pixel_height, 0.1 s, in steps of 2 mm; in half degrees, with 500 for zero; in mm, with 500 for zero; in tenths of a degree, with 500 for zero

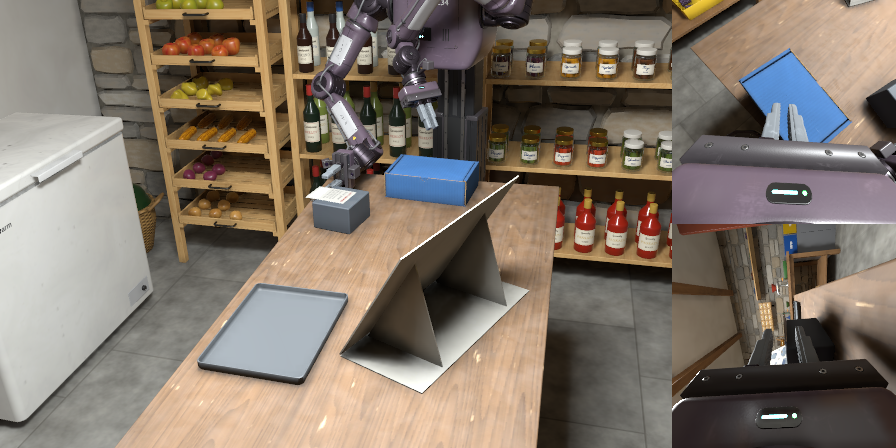R -69 780 1826, -48 -1 -88, 0 100 -1, 30. L 232 673 1953, 28 76 -58, -90 0 -43, 10. Base. Camera 1694, -3 45 89, 100 6 0

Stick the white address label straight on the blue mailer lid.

R322185457500500500500 L430124511 B500500500
